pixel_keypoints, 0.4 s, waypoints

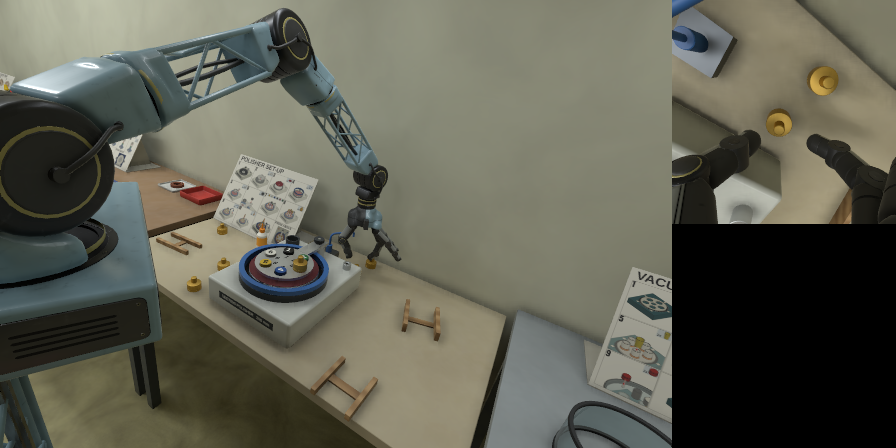R 84 102 1134, -8 91 41, 100 8 2, 51, tips 0 -38 175, 30 125 157, 0 36 178, -30 124 157. Base. Camera 630, 13 -90 -41

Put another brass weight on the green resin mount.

R524513515511558514528560514t500501500i500500500m500500500r500499501 B500500500
